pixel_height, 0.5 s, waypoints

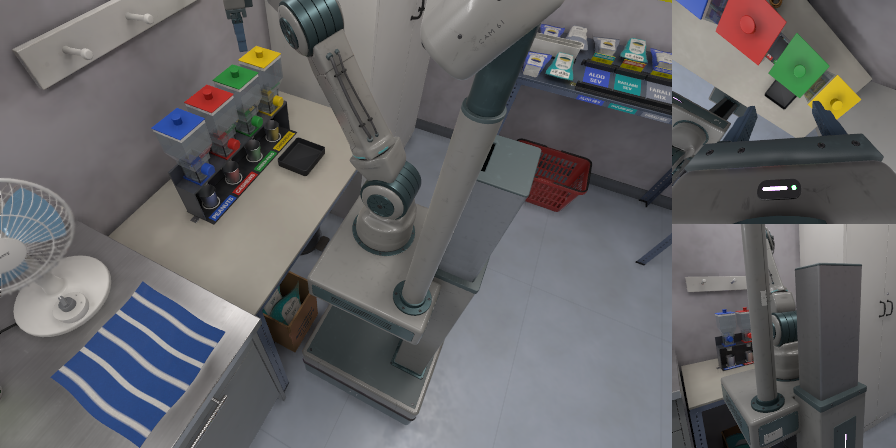R -249 493 977, 0 100 0, -28 -1 96, 80. Base. Camera 940, 0 80 60, 100 0 0

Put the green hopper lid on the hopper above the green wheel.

R246025483500500500500 B500500500
